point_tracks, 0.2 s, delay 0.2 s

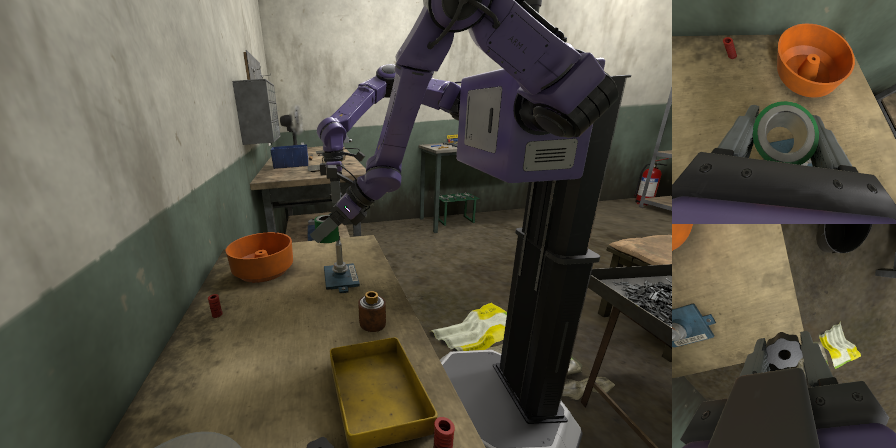R 1 -91 1067, 7 94 34, 0 -34 94, 42. L -36 16 791, -68 61 41, 24 -35 91, 61. Camera 1246, -7 -94 -34
0: (332.6, 160.2, 1.026)
1: (335.4, 198.4, 1.038)
2: (335.3, 193.6, 1.096)
10: (354.5, 198.5, 0.742)
11: (325.1, 223.6, 0.828)
12: (316.0, 235.5, 0.755)

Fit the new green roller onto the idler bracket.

0: (332.7, 160.1, 1.026)
1: (335.4, 197.9, 1.043)
2: (335.3, 193.9, 1.092)
10: (363.2, 194.0, 0.778)
11: (336.2, 218.0, 0.867)
12: (326.5, 227.1, 0.805)
